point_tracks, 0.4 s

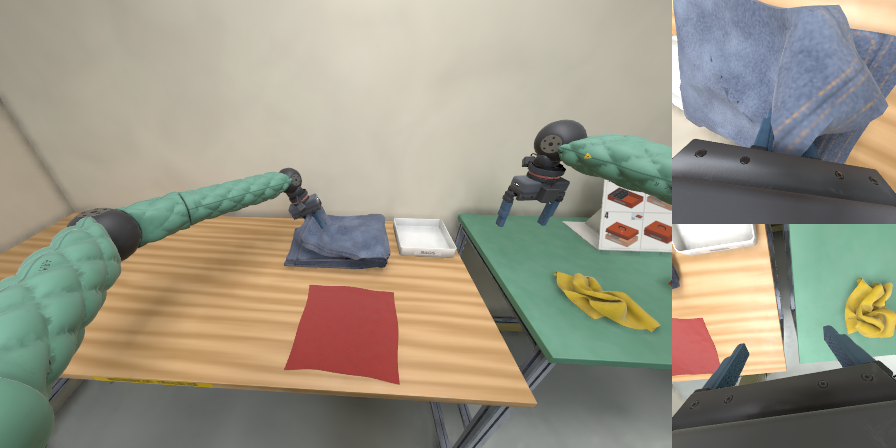R 493 -9 676, 1 84 55, 100 -3 4, 105. L -70 9 975, 44 76 49, -90 35 26, 21. Base. Head 3 33. Camera 1449, 0 -83 -55
0: (540.6, 177.5, 0.611)
1: (498.0, 220.5, 0.674)
2: (543.7, 219.0, 0.679)
10: (300.9, 200.4, 0.917)
11: (311.9, 227.3, 0.980)
12: (321.4, 223.5, 0.970)
base: (0.000, 0.000, 0.000)
head: (0.052, 0.574)

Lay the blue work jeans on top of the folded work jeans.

0: (540.8, 177.4, 0.610)
1: (498.1, 220.4, 0.674)
2: (543.9, 219.0, 0.678)
10: (301.2, 206.7, 0.930)
11: (312.5, 232.5, 0.994)
12: (320.4, 229.4, 0.986)
